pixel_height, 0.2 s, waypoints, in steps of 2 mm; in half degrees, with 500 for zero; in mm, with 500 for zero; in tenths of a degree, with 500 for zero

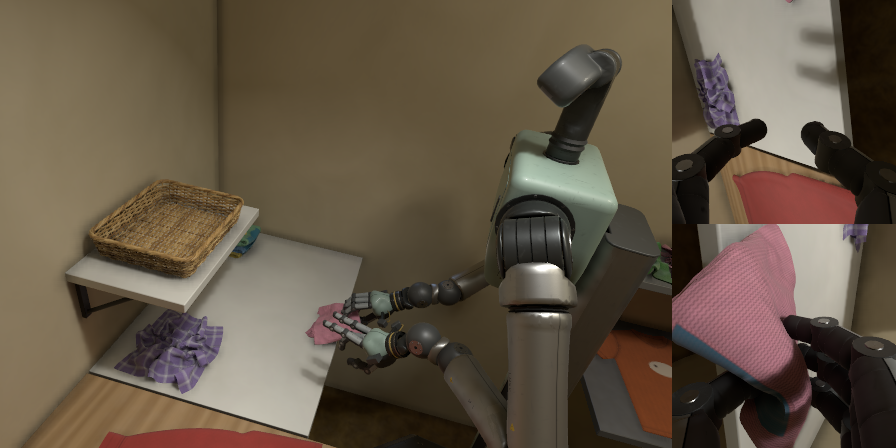R 163 969 1022, -86 51 7, -51 -86 3, 6, tips 0 -11 142, 23 8 145, 0 13 147, -23 6 145. L 145 876 782, -60 70 38, 58 71 -39, 24, tips 0 22 145, 23 -99 132, 0 -20 146, -23 -102 129. Base. Camera 1833, 7 53 84, 99 -13 0

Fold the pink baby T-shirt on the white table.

R347312435500500498494t500508497i500495498m500491497r500497499 L347353479500500500501t500500500i500496496m500500500r500500500 B500500500
